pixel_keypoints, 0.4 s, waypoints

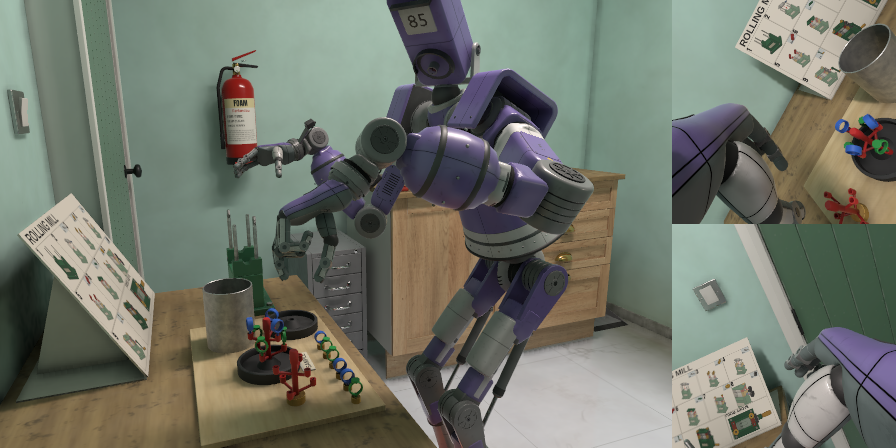R -209 -143 1326, -22 67 -71, -97 -17 14, 96, tips 15 -12 123, 21 106 124, 4 106 125, -13 107 122. L -50 71 724, -6 99 -13, 100 6 0, 22, tips 15 -21 124, 15 -72 125, 6 -44 74, -10 -40 66. Base. Camera 1224, -3 -98 -22

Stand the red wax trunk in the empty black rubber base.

R436382500t500500500r500500500 L460509523474627500443627504t500500500i500500500m500500500r501500500 B500500500
